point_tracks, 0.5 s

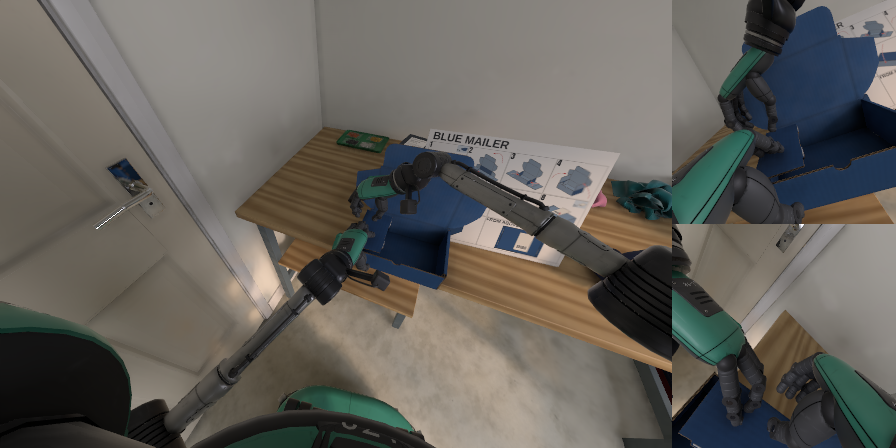R 83 -25 610, -1 58 82, -92 -32 21, 31, tips 15 24 124, 21 69 125, 4 70 125, -12 71 121, -28 72 109. L 83 76 583, 41 37 83, -18 93 -32, 77, tips 15 -14 124, 19 -100 126, 1 -110 124, -16 -111 118, -21 -38 54. Base. Head 12 42. Camera 1329, -2 -67 -74
0: (372.1, 181.7, 0.512)
1: (374.5, 216.6, 0.605)
2: (356.6, 210.8, 0.615)
3: (0.015, 0.024, 0.124)
4: (0.021, 0.069, 0.125)
5: (0.004, 0.070, 0.125)
6: (-0.012, 0.071, 0.121)
7: (-0.028, 0.072, 0.109)
10: (350.8, 237.7, 0.483)
11: (364.5, 270.7, 0.568)
12: (369.4, 234.6, 0.599)
13: (0.015, -0.014, 0.124)
14: (0.019, -0.100, 0.126)
15: (0.001, -0.110, 0.124)
16: (-0.016, -0.111, 0.118)
17: (-0.021, -0.038, 0.054)
base: (0.000, 0.000, 0.000)
head: (0.210, 0.741)

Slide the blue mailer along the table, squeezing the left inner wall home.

0: (372.4, 194.5, 0.543)
1: (374.7, 225.9, 0.636)
2: (357.5, 220.2, 0.646)
3: (0.015, 0.023, 0.125)
10: (350.7, 238.0, 0.486)
11: (364.5, 269.9, 0.571)
12: (369.1, 236.6, 0.600)
14: (0.019, -0.102, 0.126)
15: (0.007, -0.098, 0.128)
16: (-0.010, -0.102, 0.125)
